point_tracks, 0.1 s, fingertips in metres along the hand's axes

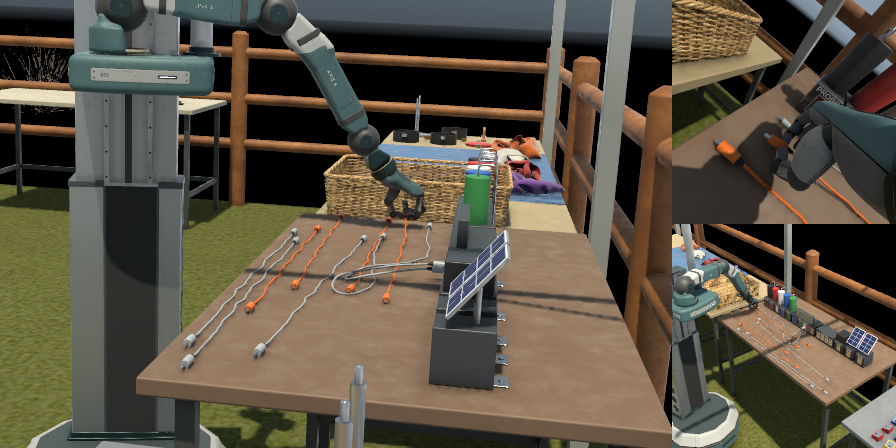R 170 -6 2389, -4 93 36, 100 5 -1, 0, tips 17 36 105, 19 56 107, 7 43 68. Base. Camera 498, 4 -98 -21
0: (407.7, 174.2, 2.346)
1: (400.1, 220.4, 2.389)
2: (408.3, 220.8, 2.389)
3 thumb: (0.017, 0.036, 0.105)
4 index: (0.019, 0.056, 0.107)
5 middle: (0.007, 0.043, 0.068)
base: (0.000, 0.000, 0.000)

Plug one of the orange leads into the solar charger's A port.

0: (404.2, 163.1, 2.319)
1: (395.5, 207.7, 2.374)
2: (403.6, 208.9, 2.371)
3 thumb: (0.020, 0.056, 0.092)
4 index: (0.023, 0.036, 0.093)
5 middle: (0.007, 0.043, 0.066)
base: (0.000, 0.000, -0.001)
